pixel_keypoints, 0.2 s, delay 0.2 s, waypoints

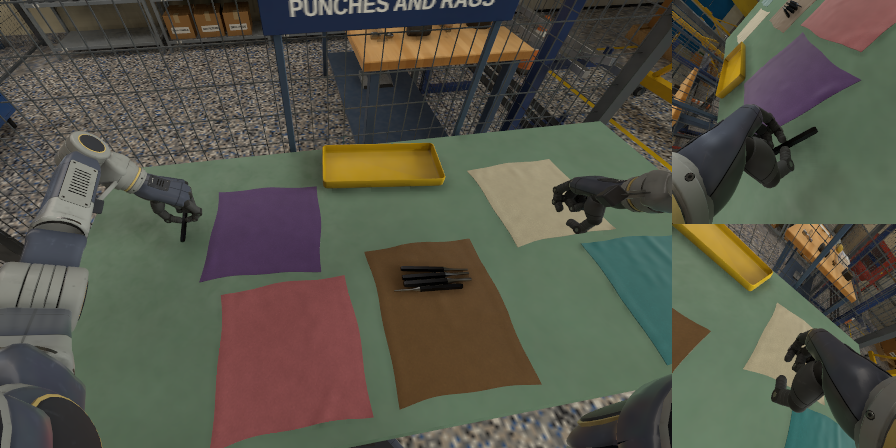R 478 -11 629, -1 62 79, -11 -78 61, 13, tips 17 27 107, 17 67 107, 7 43 74, -10 41 66, -22 39 59. L -367 -6 734, 0 61 79, -99 12 -9, 0, tips 18 -35 106, 19 -56 108, 6 -44 65, -10 -42 57, -22 -41 52. Base. Head 0 52. Camera 1453, 0 -61 -79

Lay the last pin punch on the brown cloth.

R764429498730502497719480503t500500500i500500500m500500500r500500500l500500500 L328440493347494494353492493t500498498i501504498m500500501r500501500l501501501 B500500500
